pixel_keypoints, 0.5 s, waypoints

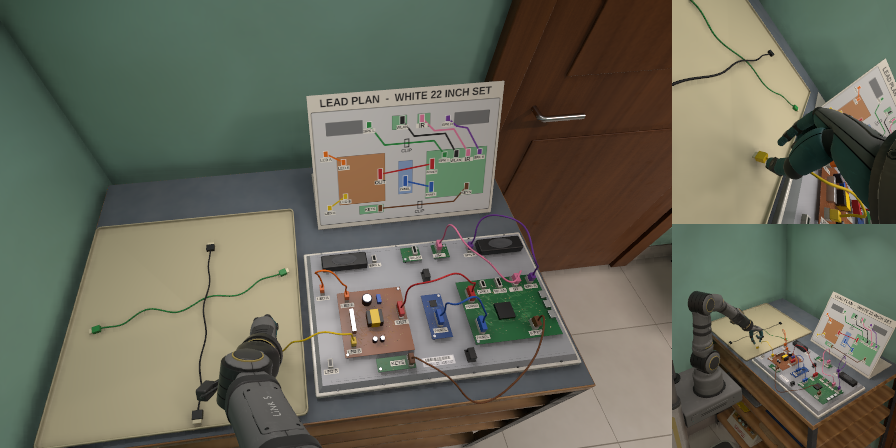R -117 222 712, 10 57 81, -8 -81 58, 12, tips 13 22 104, 13 57 106, 6 37 62. Base. Camera 1601, 0 -59 -81

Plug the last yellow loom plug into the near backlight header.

R423653542439702536439676535t500500500i500500500m500500500 B500500500
